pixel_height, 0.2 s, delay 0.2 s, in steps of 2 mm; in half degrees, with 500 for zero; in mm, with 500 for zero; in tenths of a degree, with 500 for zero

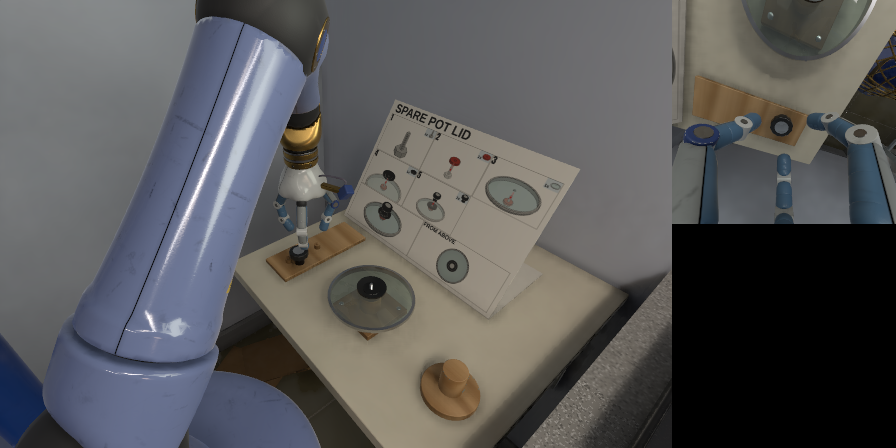R -61 470 602, 0 100 -2, -87 0 -49, 59, tips 0 -38 146, 32 19 147, -33 19 146. Base. Camera 1398, 0 60 80, 100 0 0

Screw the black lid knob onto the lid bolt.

R297237448500495500501t500500500i500500500m500500500 B500500500
